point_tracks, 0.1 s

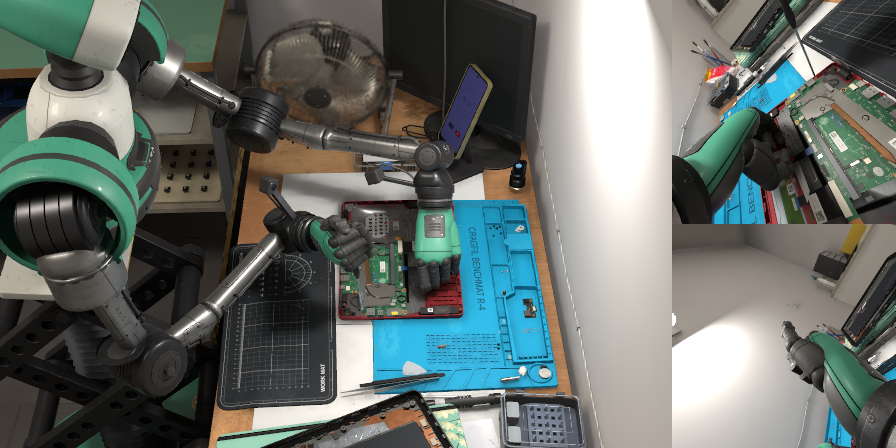R 72 -5 1507, 89 -32 -31, -8 57 -82, 0, tips 54 100 77, 23 46 56, 5 44 53, -13 42 46, -29 40 44. L 156 99 1698, 5 72 69, 3 -69 72, 1, tips 18 -35 106, 18 -59 107, 7 -44 74, -10 -40 65, -21 -39 59. Base. Camera 1246, -6 -73 -68
0: (312.8, 244.8, 1.544)
1: (382.3, 216.3, 1.515)
2: (381.8, 223.7, 1.498)
3: (0.054, 0.100, 0.077)
4: (0.023, 0.046, 0.056)
5: (0.005, 0.044, 0.053)
6: (-0.013, 0.042, 0.046)
7: (-0.029, 0.040, 0.044)
10: (426.1, 230.7, 1.615)
11: (425.1, 276.0, 1.706)
12: (425.6, 284.9, 1.691)
13: (0.018, -0.035, 0.106)
14: (0.018, -0.059, 0.107)
15: (0.007, -0.044, 0.074)
16: (-0.010, -0.040, 0.065)
17: (-0.021, -0.039, 0.059)
base: (0.000, 0.000, 0.000)

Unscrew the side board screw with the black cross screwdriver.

0: (313.4, 246.0, 1.544)
1: (382.7, 216.0, 1.518)
2: (382.6, 223.4, 1.501)
3: (0.055, 0.100, 0.077)
4: (0.023, 0.047, 0.055)
5: (0.005, 0.047, 0.052)
6: (-0.013, 0.044, 0.045)
7: (-0.030, 0.041, 0.043)
10: (426.0, 233.2, 1.620)
11: (424.7, 277.6, 1.711)
12: (425.1, 287.2, 1.695)
14: (0.017, -0.063, 0.110)
15: (0.006, -0.044, 0.075)
16: (-0.010, -0.040, 0.066)
17: (-0.021, -0.038, 0.059)
